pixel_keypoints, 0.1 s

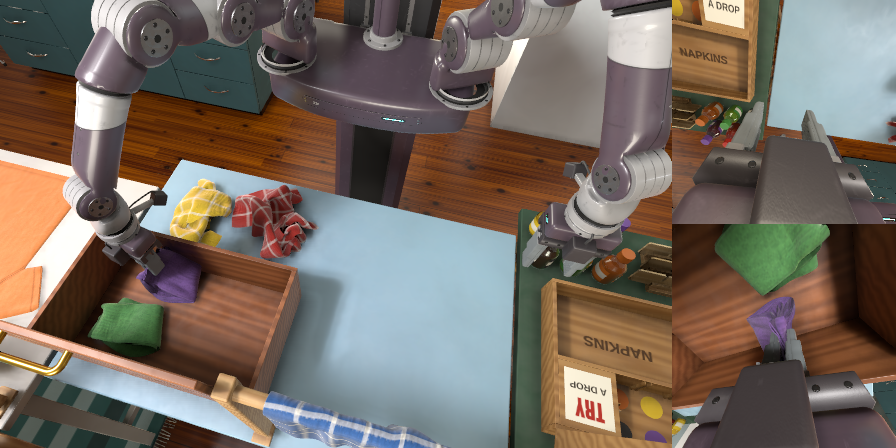R -377 85 842, 9 58 81, -88 -33 33, 10. L 357 63 684, -1 55 83, -96 -23 14, 56. Base. Camera 1657, 1 -55 -84

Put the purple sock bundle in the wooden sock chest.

R286514521318564521309558518 L747495500 B500500500
